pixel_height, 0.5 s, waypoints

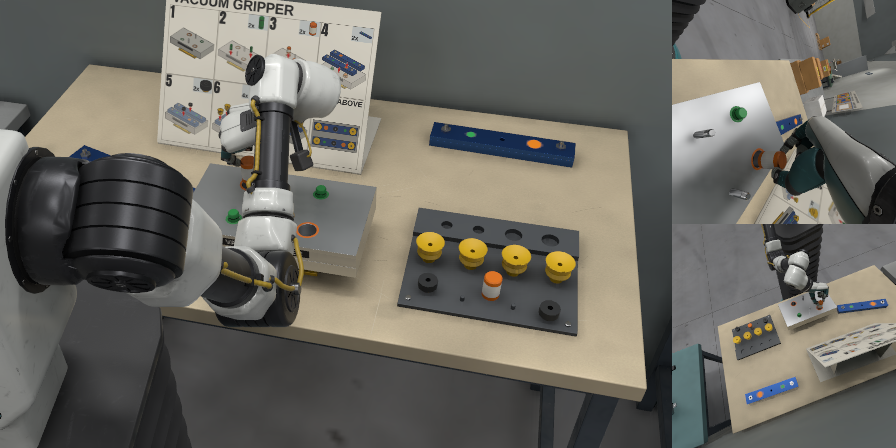R -151 796 1018, -4 89 45, -100 0 -8, 12, tips 15 28 124, 15 66 125, 7 45 63, -10 42 56, -22 41 51. Base. Camera 938, 0 68 73, 100 1 0

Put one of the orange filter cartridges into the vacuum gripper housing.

R248166129500500500488t501514496i502486496r500500500l500500500 B500500500
